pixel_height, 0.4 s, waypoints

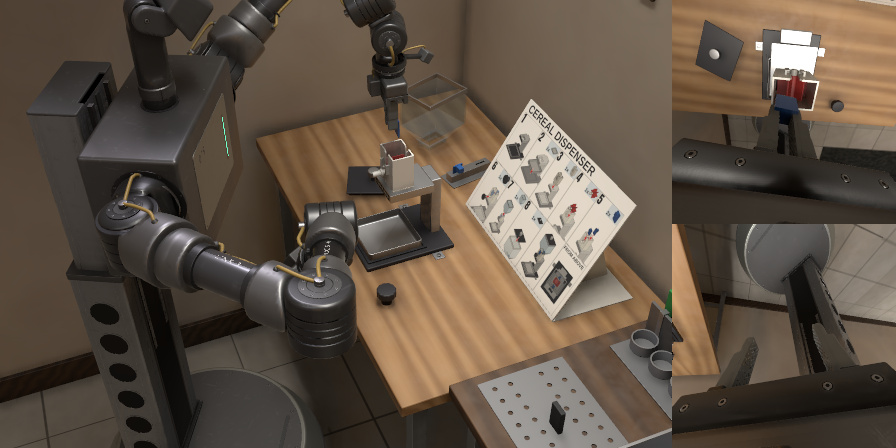R -143 1158 1201, -41 85 34, -64 0 -77, 68. L 66 1027 1575, 2 100 1, 21 0 -98, 13. Base. Camera 1342, -3 64 77, 100 5 0

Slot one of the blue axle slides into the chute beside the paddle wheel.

R290291184 L377133304499485502487 B500500499
